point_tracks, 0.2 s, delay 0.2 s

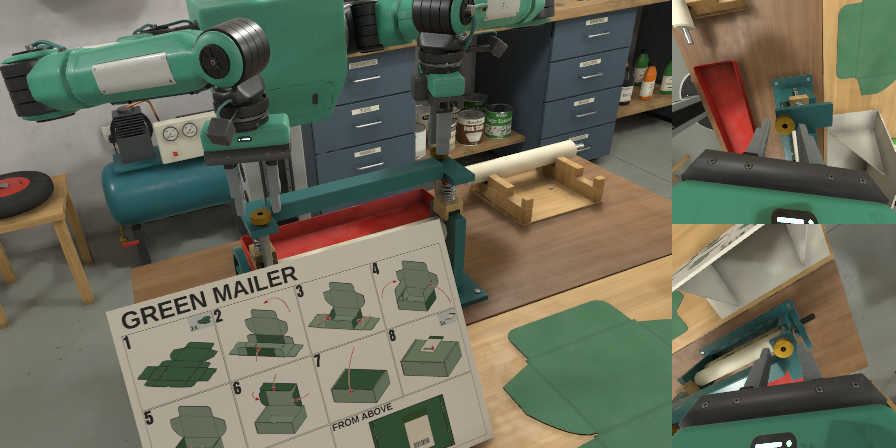R -109 -28 774, 8 86 51, -100 9 -1, 38. L 172 -137 917, 8 86 51, 6 51 -86, 38. Base. Camera 1420, -8 -86 -51
0: (243.5, 121.4, 0.714)
1: (277.9, 201.0, 0.775)
2: (236.4, 204.9, 0.774)
10: (440.1, 68.1, 0.856)
11: (442.5, 147.4, 0.892)
12: (434.7, 134.0, 0.942)
base: (0.000, 0.000, 0.000)

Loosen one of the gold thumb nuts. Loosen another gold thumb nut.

0: (243.7, 121.7, 0.713)
1: (269.1, 210.3, 0.754)
2: (246.8, 196.6, 0.794)
10: (440.1, 68.4, 0.855)
11: (426.5, 146.1, 0.902)
12: (450.1, 135.5, 0.932)
